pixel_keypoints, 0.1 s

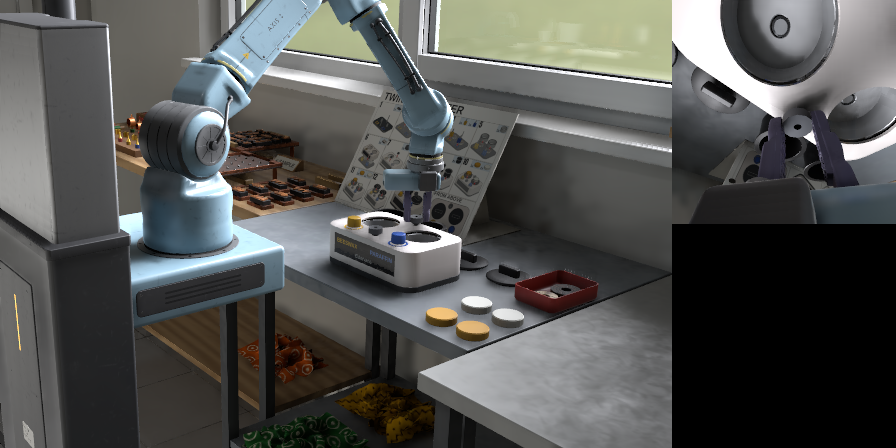R 167 -17 1624, -2 95 30, -100 0 -6, 24. Base. Camera 556, 2 -96 -29

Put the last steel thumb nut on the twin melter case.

R588397497594490491577486502 B500500500
